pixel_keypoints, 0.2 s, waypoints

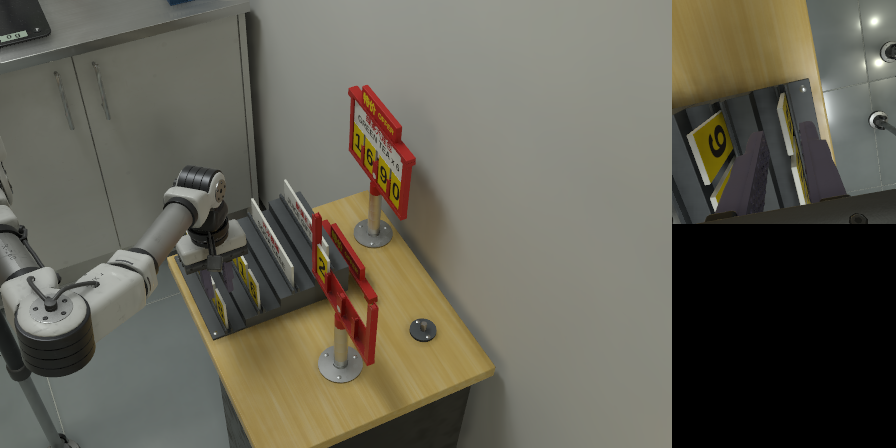R -207 111 1510, 4 76 65, -90 31 -31, 25. Camera 1288, 1 -68 -73

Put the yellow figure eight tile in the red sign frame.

R375532514396600513372613513
